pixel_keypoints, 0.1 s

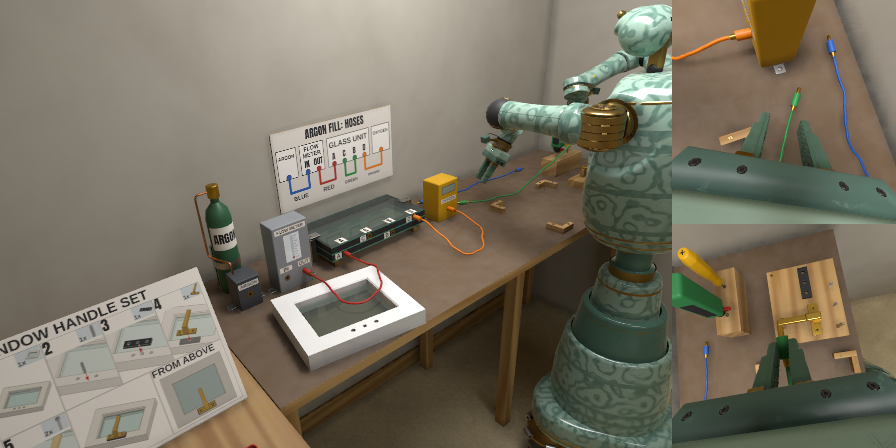R 932 -345 1753, 47 61 64, 62 29 -73, 14. L 549 -174 1747, -42 84 35, -10 -42 90, 38. Base. Camera 749, -9 -90 -43

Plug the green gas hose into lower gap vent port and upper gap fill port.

R752316482752353480758354486 L662385510642424510648432510 B500500500
